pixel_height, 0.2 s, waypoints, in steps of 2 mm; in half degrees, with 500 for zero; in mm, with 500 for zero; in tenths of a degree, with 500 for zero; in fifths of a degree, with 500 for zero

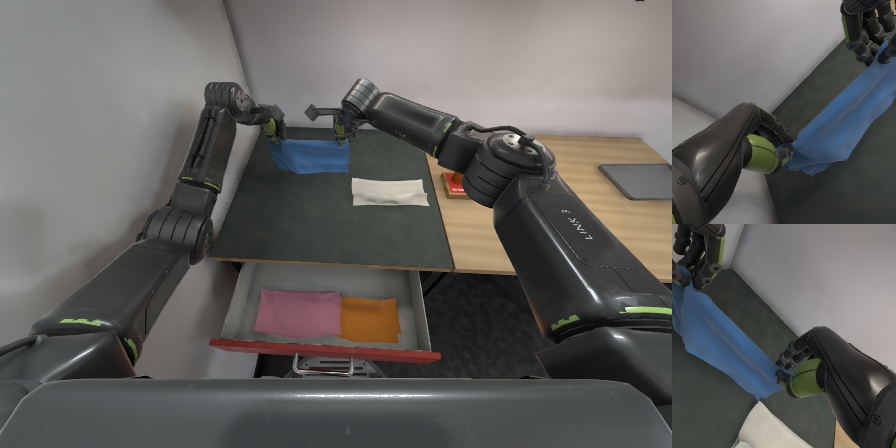R 15 428 605, -2 99 12, -18 -12 98, 0, tips 15 43 122, 21 57 125, 4 56 125, -13 52 122, -28 55 109. L -174 429 615, 5 99 13, -30 14 -94, 0, tips 16 -42 122, 21 -57 124, 4 -56 124, -12 -54 122, -27 -56 109. Base. Head 0 54. Camera 1415, 0 82 58, 100 0 0

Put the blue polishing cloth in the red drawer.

R340141493500500500501t501508497i499493497m501498499r500501500l500500500 L277139493t500493497i499505498m500501500r500499500l500500500 B494500500
